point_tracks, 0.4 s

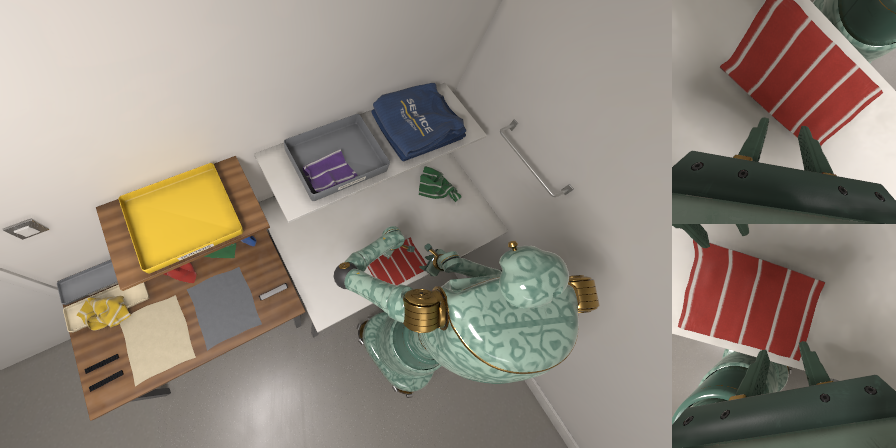R 405 177 1591, -25 12 96, 55 -80 25, 42. L 244 120 1602, 7 31 95, -55 80 -22, 42. Base. Camera 2344, 7 -39 -92
0: (438.3, 261.5, 1.475)
1: (420.8, 267.6, 1.583)
2: (427.5, 256.3, 1.598)
10: (390.4, 242.4, 1.488)
11: (384.8, 254.8, 1.595)
12: (391.9, 243.6, 1.609)
base: (0.000, 0.000, 0.000)

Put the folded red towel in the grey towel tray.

0: (428.7, 264.3, 1.480)
1: (412.1, 270.5, 1.587)
2: (420.8, 261.0, 1.604)
10: (391.3, 240.6, 1.506)
11: (384.5, 254.4, 1.608)
12: (393.4, 245.1, 1.624)
base: (0.000, 0.000, -0.001)
